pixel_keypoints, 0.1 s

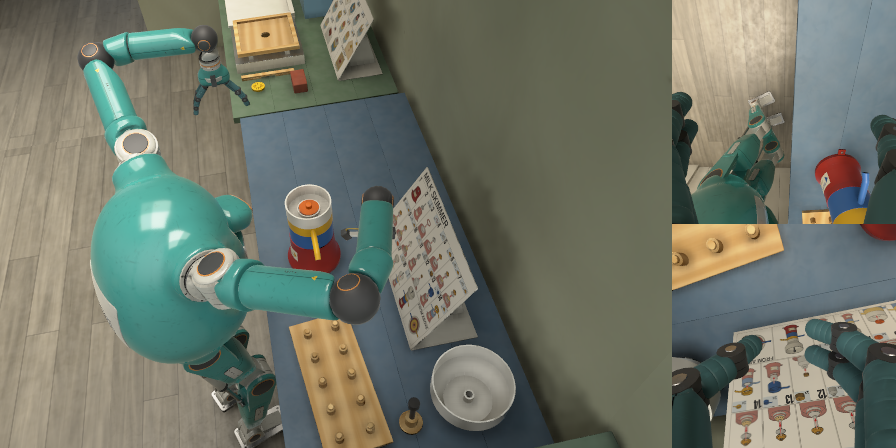R 97 96 1479, 2 62 78, -4 -78 62, 33, tips 0 -26 145, 12 25 147, -12 24 146. L -352 -363 1789, 4 63 78, 99 -15 7, 126, tips 0 78 143, 12 -78 145, -12 -78 145. Base. Camera 1470, -4 -63 -78

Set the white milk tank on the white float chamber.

R556540488555597486552566490t500500500i500500500m500500500 L377274500407317500362327500t500500501i500501500m500501500
